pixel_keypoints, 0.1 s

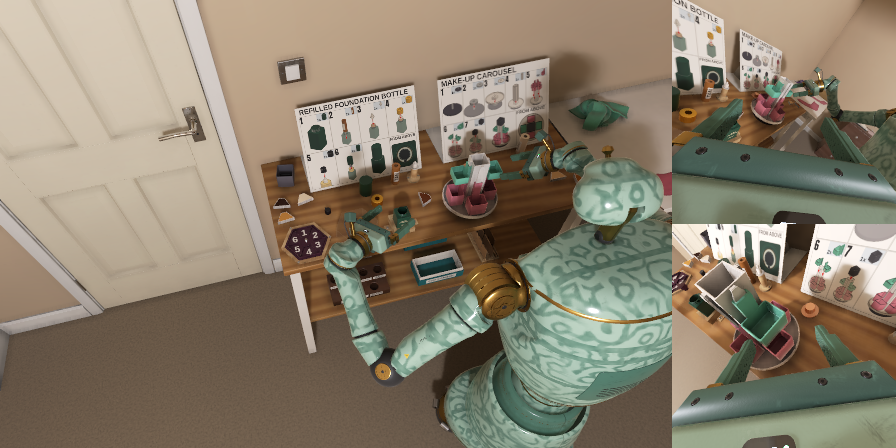R 556 -183 1554, -63 5 78, 54 -69 48, 84. L 160 -21 1343, 71 -55 45, 67 32 -67, 110. Base. Camera 1338, -5 -59 -80

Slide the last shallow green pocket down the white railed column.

R717399479674423480686393480 L527524500 B500500500
